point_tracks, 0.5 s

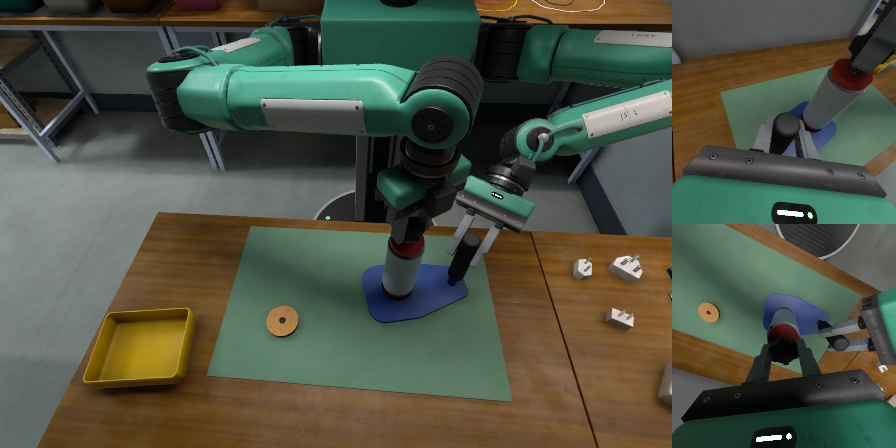R 111 5 524, 2 62 79, 88 -39 28, 37. L 215 51 596, -48 87 6, -79 -47 39, 30. Base. Camera 621, -3 -62 -79
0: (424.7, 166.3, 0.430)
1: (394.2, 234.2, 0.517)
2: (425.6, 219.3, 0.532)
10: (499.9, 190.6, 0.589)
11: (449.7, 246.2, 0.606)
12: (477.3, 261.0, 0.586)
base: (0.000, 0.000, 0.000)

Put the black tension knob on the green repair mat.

0: (418.1, 141.6, 0.416)
1: (389.3, 210.2, 0.509)
2: (419.2, 205.8, 0.513)
10: (500.1, 190.6, 0.589)
11: (443.2, 242.5, 0.611)
12: (484.7, 264.8, 0.581)
